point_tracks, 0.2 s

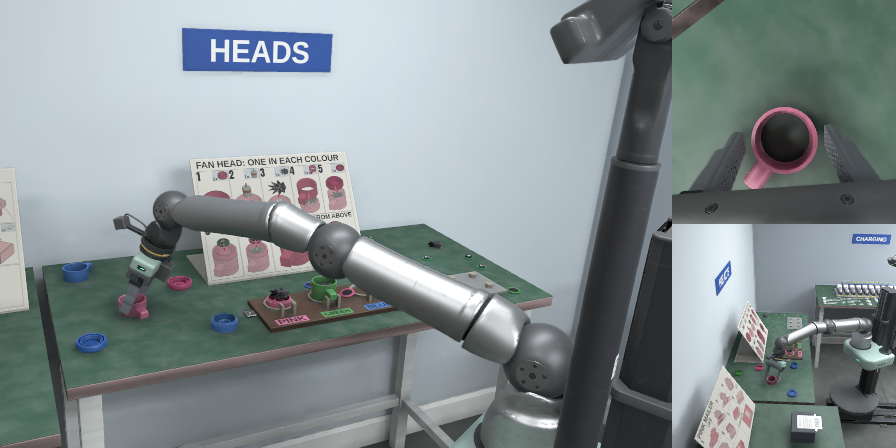R -423 158 1372, -45 83 33, 11 -31 94, 72. Base. Camera 644, 6 -94 -32
0: (153.4, 251.5, 1.333)
1: (123.9, 308.0, 1.329)
2: (141.4, 289.5, 1.415)
base: (0.000, 0.000, 0.000)

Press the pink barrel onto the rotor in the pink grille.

0: (153.5, 251.4, 1.332)
1: (123.9, 307.9, 1.328)
2: (141.6, 289.3, 1.415)
